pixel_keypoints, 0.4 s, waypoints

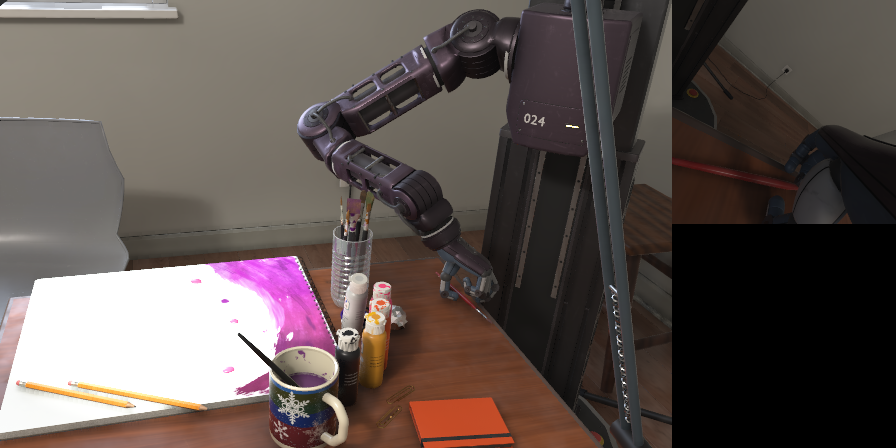R 214 130 1073, -6 96 26, 99 9 -10, 16, tips 14 20 90, 14 59 92, 6 37 62, -8 34 55, -18 33 50. Camera 572, 4 -90 -43

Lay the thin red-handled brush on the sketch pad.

R638513501616616501641619501t500499501i500500499m500500499r500500500l500500500
